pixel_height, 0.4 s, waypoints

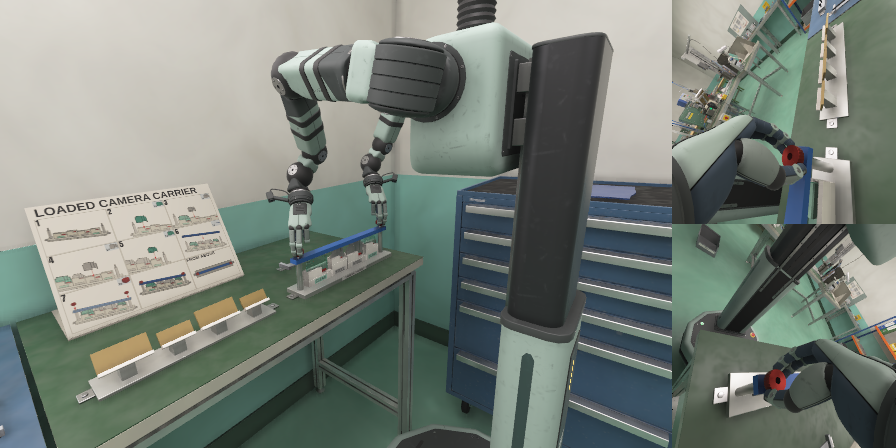R 134 271 1055, 0 100 0, 6 0 -100, 22, tips 10 20 105, 21 55 105, 5 56 106, -8 36 47. L -105 272 791, 0 100 -1, -6 1 100, 23, tips 15 -20 104, 20 -55 105, 6 -56 105, -8 -36 47. Base. Camera 391, -1 25 97, 100 4 0

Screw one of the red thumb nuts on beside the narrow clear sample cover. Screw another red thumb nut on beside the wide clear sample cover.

R379219120500598501485t505514496i499492498m501495499r500500500 L297250117499600499485t500489498i499507498m500504499r500500500 B500500500
